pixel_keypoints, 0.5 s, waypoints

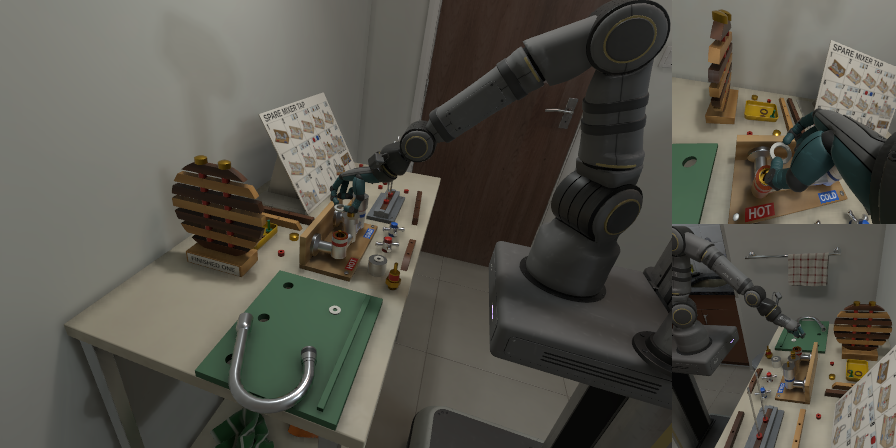R 8 -32 778, -40 89 21, -59 -42 69, 13, tips 14 21 91, 14 56 92, 6 38 53. Base. Camera 493, 6 -87 -49

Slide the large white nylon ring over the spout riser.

R536395579518470582511463575t499502498i500497499m500499503 B500500500
